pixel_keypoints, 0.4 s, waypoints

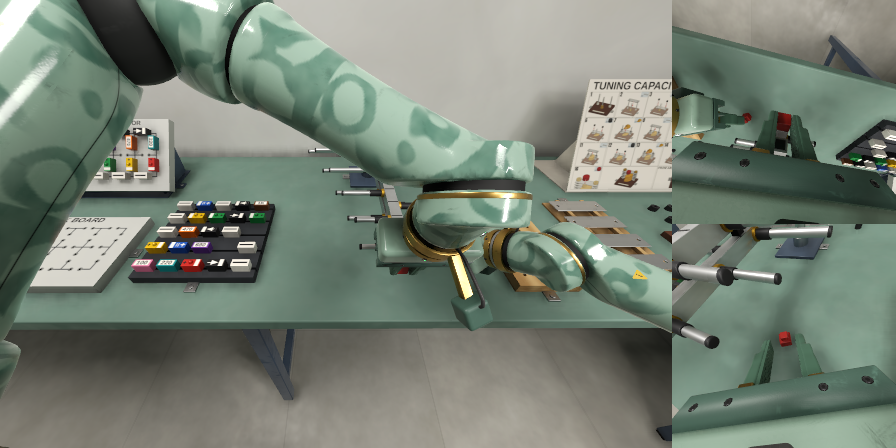R 210 37 515, -44 -3 90, 84 -36 40, 32. L 105 66 379, 0 45 89, -100 0 0, 19. Base. Head 17 43. Camera 432, 0 -73 -68

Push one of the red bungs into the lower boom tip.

R634530579576528564592515562 L593516494560563496573563496 B500500500
